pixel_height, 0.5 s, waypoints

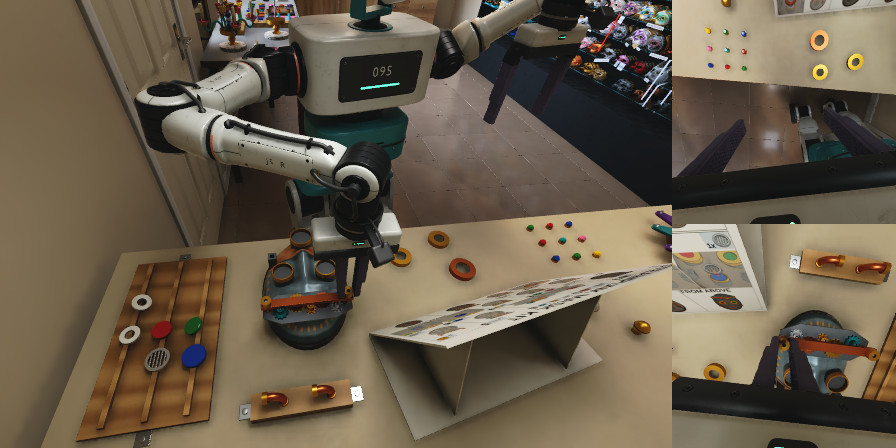R 42 489 327, 0 100 0, -99 0 -14, 17. L 404 296 662, 0 100 0, -93 0 -38, 128. Base. Camera 610, 3 70 71, 100 -4 0

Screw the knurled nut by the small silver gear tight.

R348288121500623500494 L514111314 B500500500
